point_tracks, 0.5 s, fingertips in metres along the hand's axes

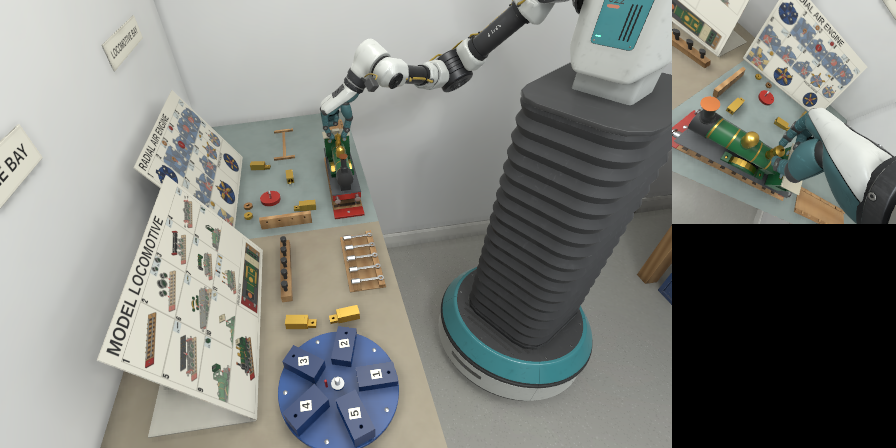R 3 -255 1087, 7 73 68, -99 14 -4, 9, tips 17 29 124, 16 62 125, 7 45 69, -10 41 62, -22 41 56. Base. Camera 1553, -8 -73 -67
0: (332.9, 92.9, 1.005)
1: (341.2, 132.8, 1.087)
2: (331.1, 134.1, 1.086)
3 thumb: (0.017, 0.029, 0.124)
4 index: (0.016, 0.062, 0.125)
5 middle: (0.007, 0.045, 0.069)
6 ring: (-0.010, 0.041, 0.062)
7 little: (-0.022, 0.041, 0.056)
base: (0.000, 0.000, 0.000)

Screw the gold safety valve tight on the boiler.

0: (332.8, 92.9, 1.005)
1: (339.7, 132.9, 1.087)
2: (332.5, 133.8, 1.086)
3 thumb: (0.003, 0.036, 0.124)
4 index: (0.028, 0.056, 0.125)
5 middle: (0.007, 0.045, 0.068)
7 little: (-0.021, 0.041, 0.056)
